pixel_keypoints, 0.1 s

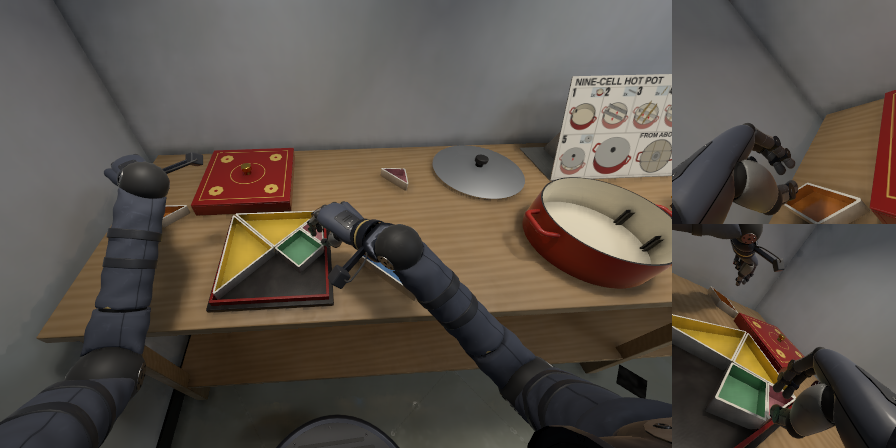R -33 26 605, -30 34 89, -59 -80 10, 14, tips 15 33 124, 24 61 125, 6 62 126, -10 41 65, -21 40 59. L -455 -91 655, -34 35 87, 64 77 -6, 13, tips 15 -33 124, 24 -61 126, 7 -61 126, -10 -40 66, -21 -40 59. Base. Camera 559, 0 -67 -74

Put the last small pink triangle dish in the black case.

R517468526506509524496486529t500495500i500505500m500504499r500499501l500500500 L297401500317452500307433500t500500500i500500500m500500500r500500500l500500500 B500500500
